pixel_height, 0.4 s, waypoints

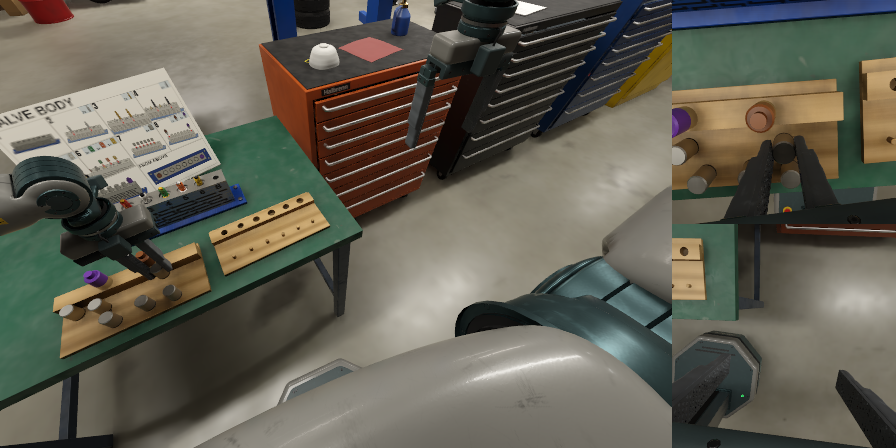R 211 295 447, 0 100 0, 92 0 39, 128. L -401 516 256, 0 100 0, 84 0 55, 26. Base. Camera 582, 0 80 59, 100 0 0

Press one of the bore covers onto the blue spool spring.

R441131287500500500500 L121235156499483500474 B500500500
